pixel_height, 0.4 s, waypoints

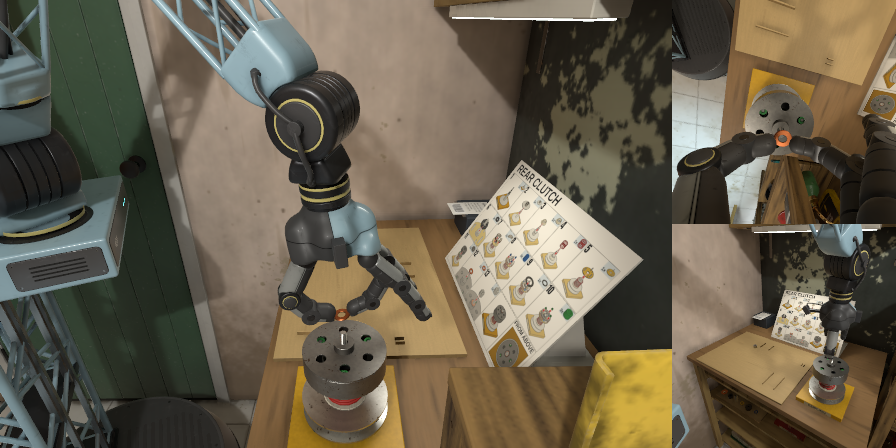R -3 370 442, 8 100 2, 98 -9 19, 15, tips 0 -22 158, 30 107 170, 0 16 160, -30 105 171. Camera 570, -2 46 89, 100 4 0

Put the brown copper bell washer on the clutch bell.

R343326183499499500485t500501499i500500500m500496498
